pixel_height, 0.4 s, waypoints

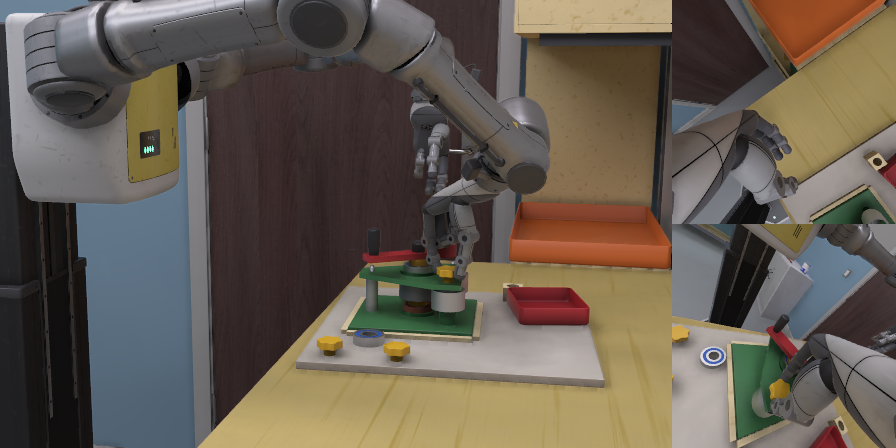R 163 303 1324, 0 100 2, -63 -2 77, 14, tips 15 28 134, 17 69 135, 7 49 68, -11 46 60. L 178 223 1681, -13 70 -70, -13 -71 -69, 34, tips 15 -26 134, 26 -76 136, 7 -75 135, -11 -43 72. Base. Camera 411, 0 18 98, 100 0 0

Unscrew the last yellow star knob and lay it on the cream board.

R447267107499393501486t504535486i505466484m500500501r500499500 L433179189500500500501t500500500i500501501m500500500r499500500 B500500500
